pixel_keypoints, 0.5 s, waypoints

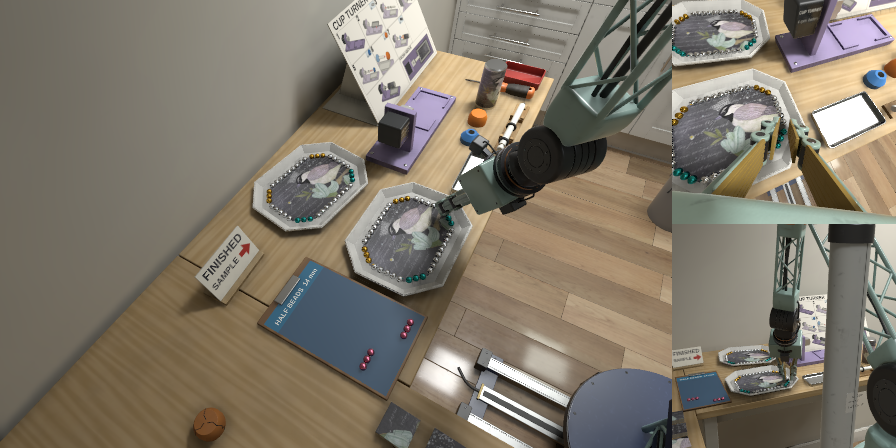R 256 -45 906, -20 18 96, 86 -43 27, 18. Camera 756, -6 -60 -80

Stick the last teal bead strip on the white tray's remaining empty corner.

R641456498609479501616474495
